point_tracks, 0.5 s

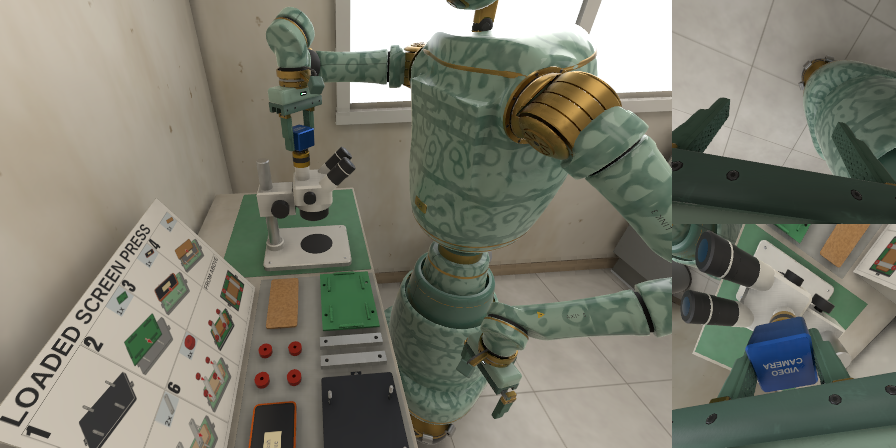R -83 -188 740, 2 83 56, -66 43 -61, 50. L 323 361 726, 2 82 57, -25 -55 80, 110. Base. Camera 1340, -2 -82 -57
0: (293.8, 84.0, 0.672)
1: (309.5, 136.1, 0.761)
2: (287.2, 144.7, 0.719)
10: (493.5, 352.7, 0.658)
11: (463.1, 359.0, 0.778)
12: (498.6, 414.3, 0.674)
base: (0.000, 0.000, 0.000)

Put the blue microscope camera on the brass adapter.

0: (293.9, 84.9, 0.674)
1: (308.1, 137.4, 0.759)
2: (289.0, 144.7, 0.723)
